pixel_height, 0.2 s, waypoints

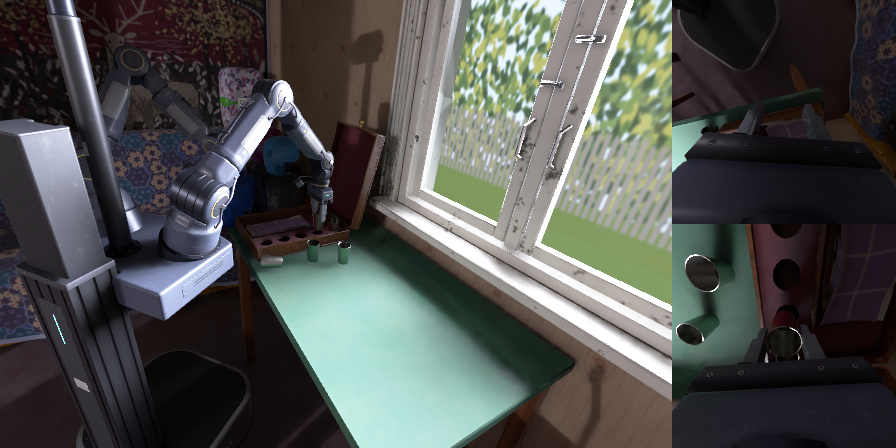R -33 555 1174, 0 100 0, -55 0 84, 45. L -406 517 1149, 0 100 0, -18 0 98, 55. Base. Camera 669, 3 45 89, 100 -6 0

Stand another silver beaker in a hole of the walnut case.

R317216109500499499492 L218203152500500500500 B500501501
